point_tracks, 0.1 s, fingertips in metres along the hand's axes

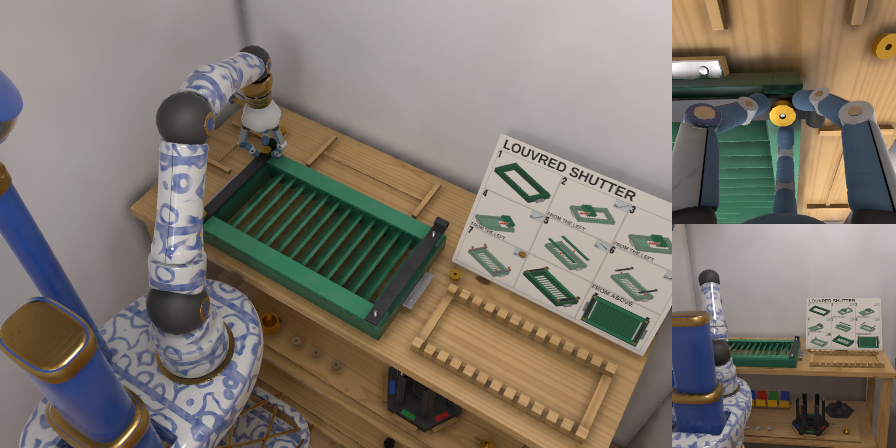R -167 -180 1622, 3 62 78, 91 -33 24, 32, tips 0 -26 146, 22 5 145, -19 14 146. Base. Camera 1220, -3 -62 -78
0: (259.4, 109.5, 1.529)
1: (254.8, 150.9, 1.616)
2: (275.3, 144.1, 1.629)
3 thumb: (0.000, -0.026, 0.146)
4 index: (0.022, 0.005, 0.145)
5 middle: (-0.019, 0.014, 0.146)
base: (0.000, 0.000, 0.000)

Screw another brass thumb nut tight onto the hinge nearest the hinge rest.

0: (259.1, 107.5, 1.524)
1: (253.6, 149.4, 1.611)
2: (275.9, 142.1, 1.625)
3 thumb: (0.000, -0.026, 0.147)
4 index: (0.025, 0.014, 0.146)
5 middle: (-0.022, 0.013, 0.146)
